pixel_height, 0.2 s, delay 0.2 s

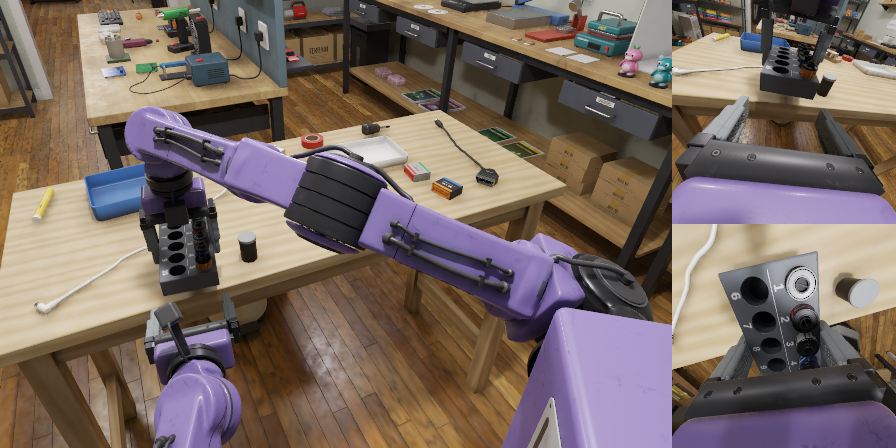R -255 501 623, 0 100 -1, 95 0 30, 87. L -216 522 495, -30 21 93, 95 0 31, 94. Camera 575, 0 58 81, 100 0 0

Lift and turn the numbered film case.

R189269027500499500490 L192311052
